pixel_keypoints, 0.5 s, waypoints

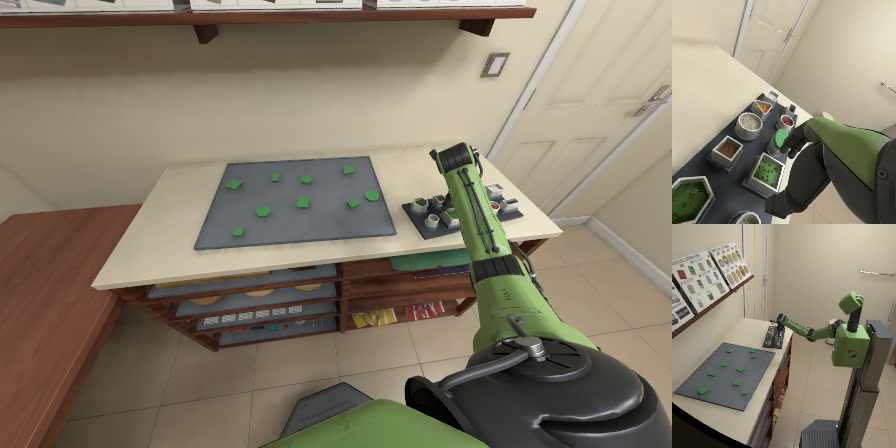R 386 -59 715, 0 64 77, 97 -17 14, 64, tips 15 7 125, 24 86 126, 6 86 125, -10 40 66. Base. Head -18 48. Camera 592, 0 -67 -74

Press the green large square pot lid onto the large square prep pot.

R637426500608474501629468499t500500500i500500500m500500500r500500500 B513500530 E501500
